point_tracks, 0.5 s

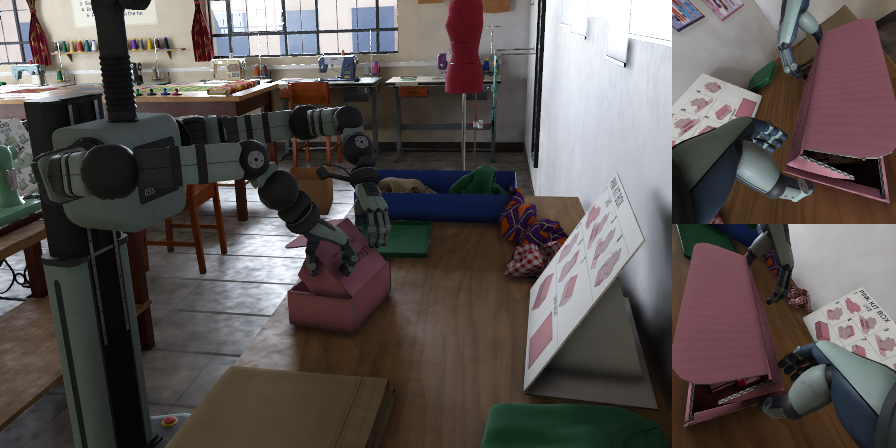R -14 85 1273, -1 91 41, 95 -12 30, 45, tips 13 11 105, 17 69 106, 3 69 105, -11 67 103. L 64 29 1434, -6 97 24, -40 -25 88, 61, tips 13 -3 104, 18 -76 106, 3 -76 105, -10 -77 103. Base. Camera 577, -4 -95 -29
0: (328.0, 209.4, 1.224)
1: (310.9, 270.1, 1.264)
2: (343.7, 265.3, 1.283)
3: (0.013, 0.011, 0.105)
4: (0.017, 0.069, 0.106)
5: (0.003, 0.069, 0.105)
6: (-0.011, 0.067, 0.103)
10: (369.2, 181.6, 1.405)
11: (356.8, 231.9, 1.470)
12: (373.4, 242.0, 1.399)
13: (0.013, -0.003, 0.104)
14: (0.018, -0.076, 0.106)
15: (0.003, -0.076, 0.105)
16: (-0.010, -0.077, 0.103)
base: (0.000, 0.000, 0.000)

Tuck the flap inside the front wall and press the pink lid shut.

0: (312.8, 171.4, 1.202)
1: (307.1, 232.9, 1.259)
2: (344.4, 222.5, 1.266)
3: (0.013, 0.007, 0.104)
4: (0.017, 0.072, 0.106)
5: (0.003, 0.072, 0.105)
6: (-0.011, 0.072, 0.102)
10: (377.3, 180.0, 1.369)
11: (382.8, 229.3, 1.449)
12: (387.4, 242.7, 1.353)
13: (0.013, 0.010, 0.104)
14: (0.018, -0.089, 0.104)
15: (0.003, -0.089, 0.105)
16: (-0.010, -0.090, 0.102)
